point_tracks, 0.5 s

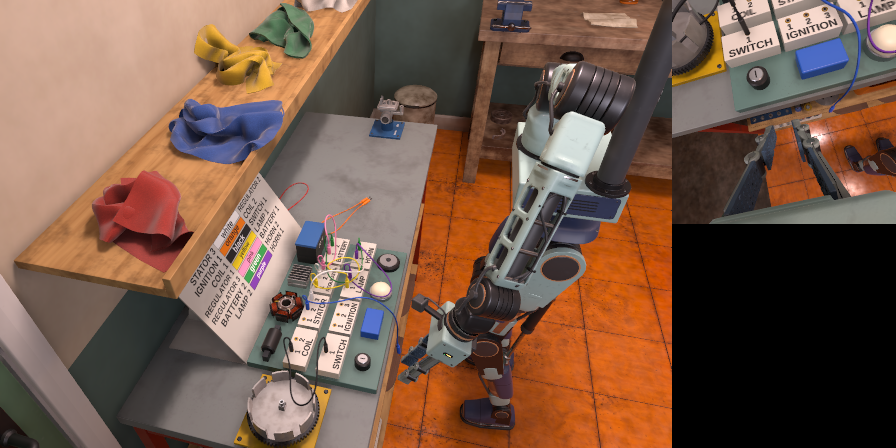R 152 297 1029, -40 61 69, 26 -65 72, 30. Base. Camera 1721, -3 -75 -66
0: (440.0, 340.5, 0.946)
1: (406.5, 376.7, 1.011)
2: (410.1, 356.0, 1.047)
base: (0.000, 0.000, 0.000)

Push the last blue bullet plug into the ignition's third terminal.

0: (438.8, 349.1, 0.963)
1: (405.7, 384.1, 1.027)
2: (409.3, 363.6, 1.063)
